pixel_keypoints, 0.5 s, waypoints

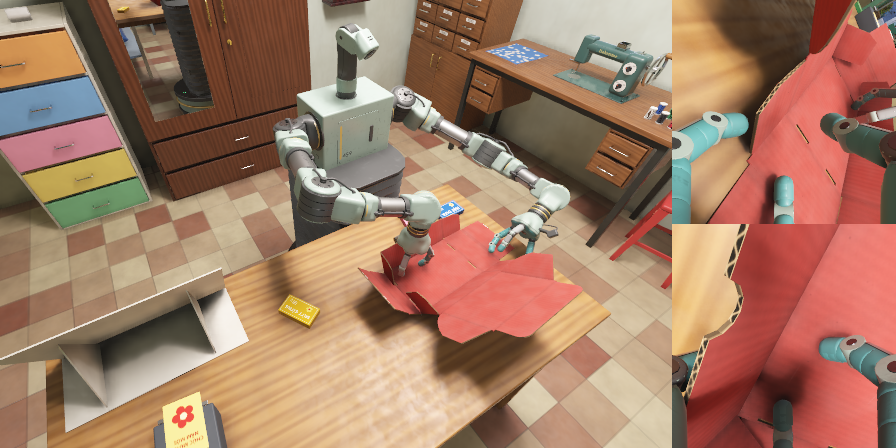R 219 118 1090, -3 68 73, 51 64 -57, 66, tips 0 -42 146, 35 20 146, -36 20 146. L 508 89 1085, -69 72 -3, -42 -44 -79, 67, tips 0 41 146, 36 -21 147, -36 -21 147. Base. Camera 876, 1 -70 -71

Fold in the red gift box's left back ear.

R578521505561542507579575504t500502501i501503502m502503501 L666479490642519485643531500t500501500i500499500m500500500 B500500500
